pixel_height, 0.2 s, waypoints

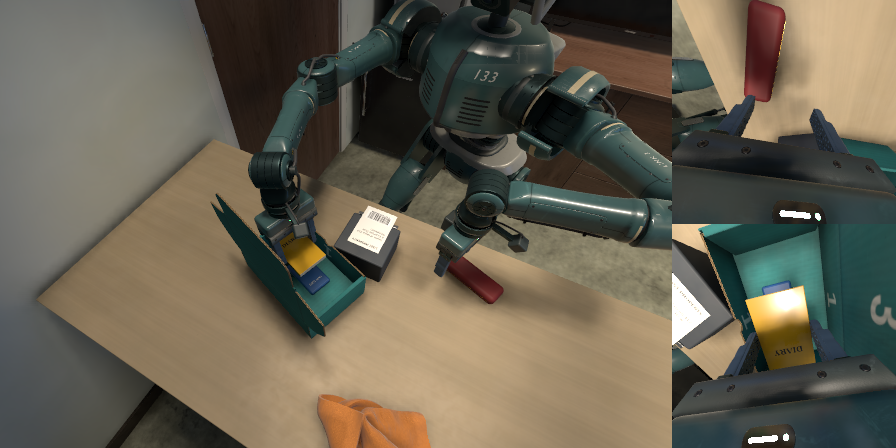R -91 627 395, 11 99 -11, -74 1 -67, 69. L 238 638 372, 0 100 0, -75 0 -66, 77. Base. Camera 734, -1 81 59, 100 1 0

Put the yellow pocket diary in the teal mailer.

R295245108500500500491 L475262077500500499500 B500500500
